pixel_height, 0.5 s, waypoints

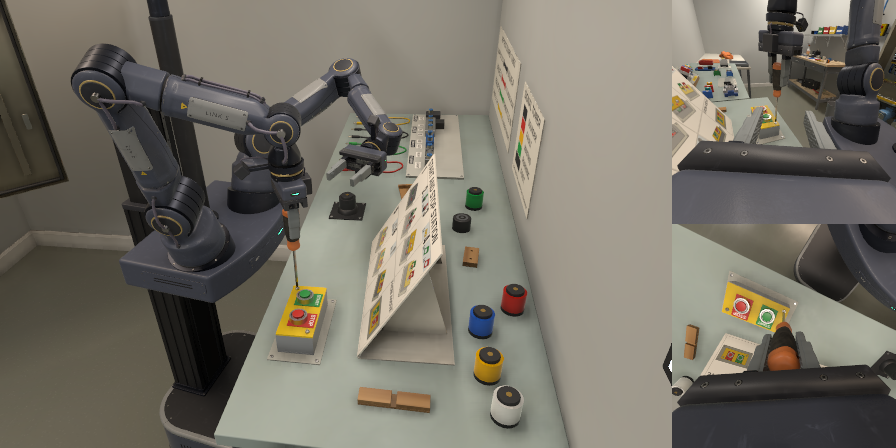R -115 554 897, -1 100 0, -32 0 95, 32. L -8 539 1091, -55 8 -83, -83 0 55, 56. Base. Camera 769, -2 52 85, 100 4 0

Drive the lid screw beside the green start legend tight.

R291230206500500500468 L341177230500500500500 B500500500
